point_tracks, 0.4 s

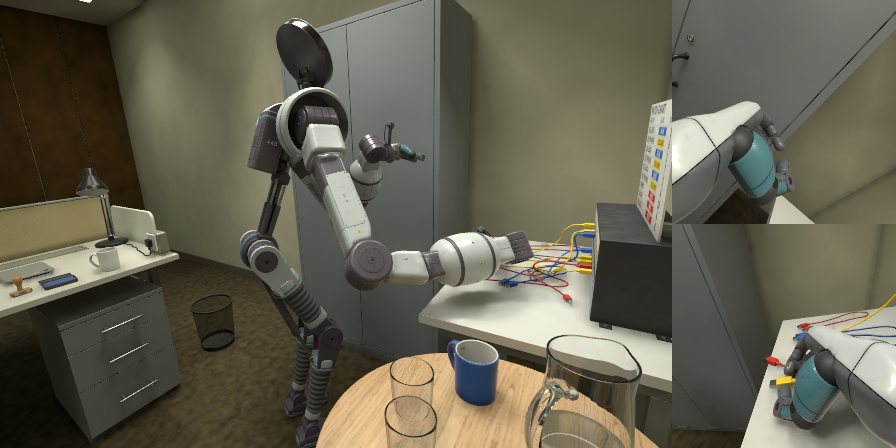R 516 143 1203, -33 59 74, 72 -35 60, 9, tips 24 37 134, 26 77 135, 9 54 93. L 356 -266 1337, 96 27 5, -2 24 -97, 7, tips 24 -39 133, 27 -78 135, 9 -54 93. Base. Camera 1251, -7 -97 -24
0: (500.2, 244.5, 1.114)
1: (475.3, 264.0, 1.194)
2: (478.9, 260.6, 1.211)
3: (0.024, 0.037, 0.134)
4: (0.026, 0.077, 0.135)
5: (0.009, 0.054, 0.093)
10: (394.8, 148.8, 1.331)
11: (424.0, 157.3, 1.323)
12: (422.4, 156.9, 1.350)
13: (0.024, -0.039, 0.133)
14: (0.027, -0.078, 0.135)
15: (0.009, -0.054, 0.093)
base: (0.000, 0.000, 0.000)

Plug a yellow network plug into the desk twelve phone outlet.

0: (502.1, 243.9, 1.118)
1: (476.0, 264.0, 1.193)
2: (479.2, 261.2, 1.210)
3: (0.024, 0.039, 0.134)
4: (0.026, 0.078, 0.135)
10: (394.7, 148.9, 1.331)
11: (423.9, 157.3, 1.324)
12: (422.3, 157.0, 1.350)
